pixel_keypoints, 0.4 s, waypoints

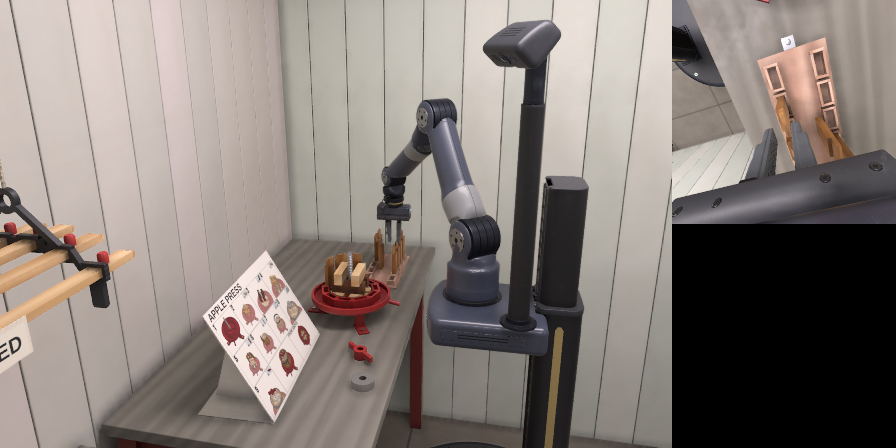R 203 51 1997, 3 95 30, -96 -5 27, 20. Base. Camera 817, -3 -95 -31

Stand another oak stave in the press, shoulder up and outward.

R556485506562535506551534506 B500500500
